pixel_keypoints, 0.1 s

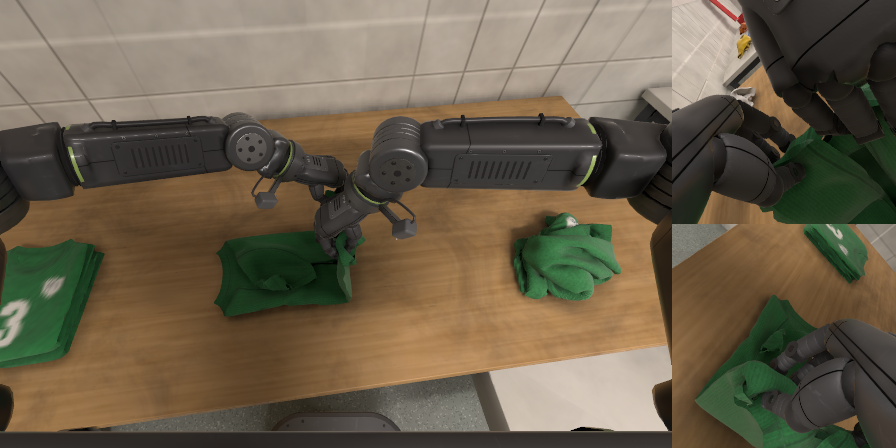R 12 39 534, 18 54 82, -98 16 11, 2, tips 17 34 103, 24 49 106, 3 49 105, -11 44 103, -23 44 92. L -1 -37 588, 18 54 82, -96 27 3, 0, tips 17 -37 102, 23 -50 106, 3 -50 105, -11 -44 102, -24 -45 92. Base. Head 0 55. Camera 1424, 0 -57 -82

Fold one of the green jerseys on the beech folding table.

R474469489499533491489535490t500527485i492483492m501491496r501498499l500500500 L468398491481471492492466491t500478488i494518492m501508497r500501499l500500500 B500500500
